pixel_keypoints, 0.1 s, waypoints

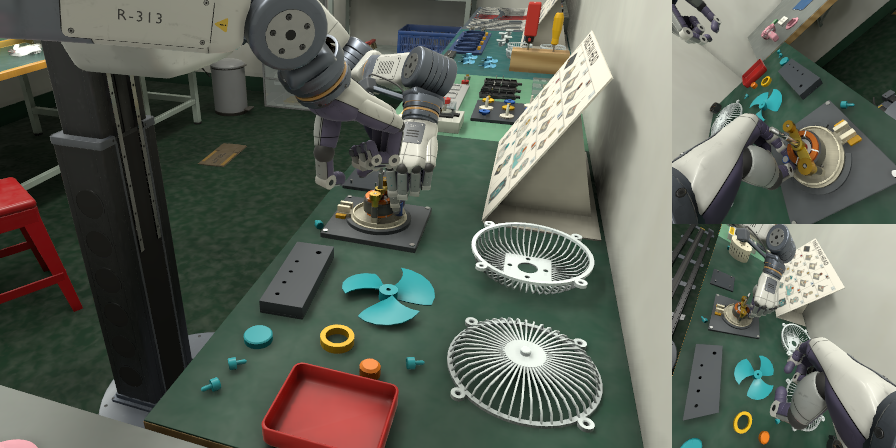R 19 -46 642, 0 88 48, 75 -31 58, 11, tips 18 28 107, 18 66 108, 6 43 74, -10 40 66, -21 39 60. L 105 -34 924, 0 88 48, 33 -45 83, 2, tips 15 -34 124, 16 -56 125, 7 -45 63, -10 -42 56, -22 -41 52. Base. Camera 459, 0 -88 -48

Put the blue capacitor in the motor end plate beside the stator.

R517286500503446498526433502t500499500i500500500m501500499r500500500l499500499 L565366500562465498560471503t500501500i500499500m500500500r501501500l501501501 B500500500
